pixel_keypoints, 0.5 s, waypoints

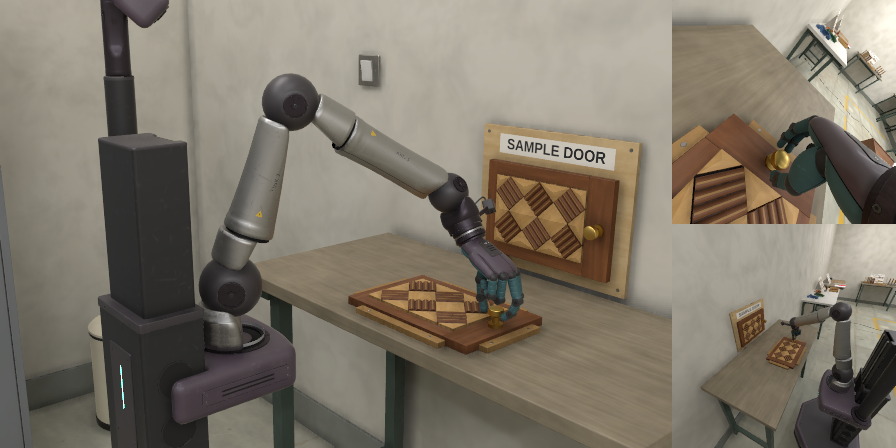R 301 160 1437, -2 97 26, 71 19 -67, 35, tips 15 22 125, 24 71 125, 6 72 126, -10 40 66, -21 39 60. Base. Camera 1377, 0 -97 -26

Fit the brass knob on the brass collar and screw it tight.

R661533500645625486670624514t500500500i500499500m500500500r500500500l500500500 B500500500
